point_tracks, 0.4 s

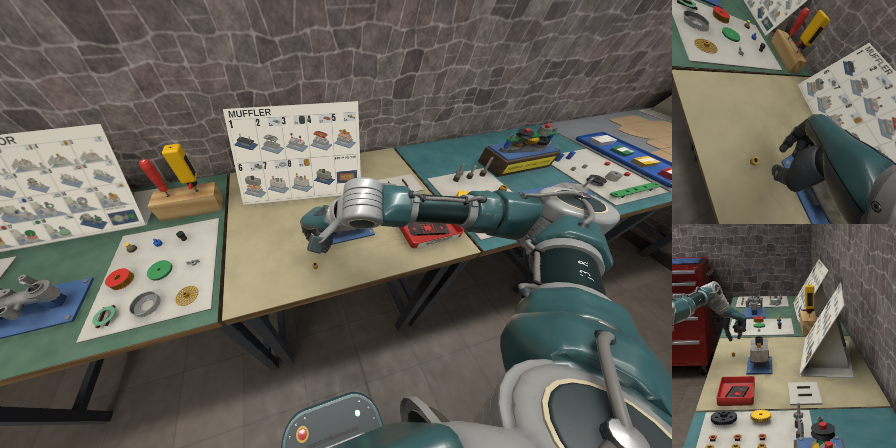R -45 53 566, 0 66 75, -77 -48 42, 11, tips 15 29 124, 16 65 126, 7 43 74, -10 41 66, -21 40 59. Base. Head -16 49. Camera 547, 0 -66 -75
0: (313.8, 210.7, 0.475)
1: (321.7, 247.1, 0.559)
2: (312.7, 240.8, 0.572)
3: (0.015, 0.029, 0.124)
4: (0.016, 0.065, 0.126)
5: (0.007, 0.043, 0.074)
6: (-0.010, 0.041, 0.066)
7: (-0.021, 0.040, 0.059)
base: (0.000, 0.000, 0.000)
head: (-0.280, 0.849)

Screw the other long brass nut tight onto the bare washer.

0: (310.2, 225.1, 0.493)
1: (318.9, 257.3, 0.579)
2: (308.8, 253.0, 0.588)
3: (0.014, 0.028, 0.124)
4: (0.015, 0.065, 0.126)
5: (0.006, 0.043, 0.074)
head: (-0.279, 0.848)
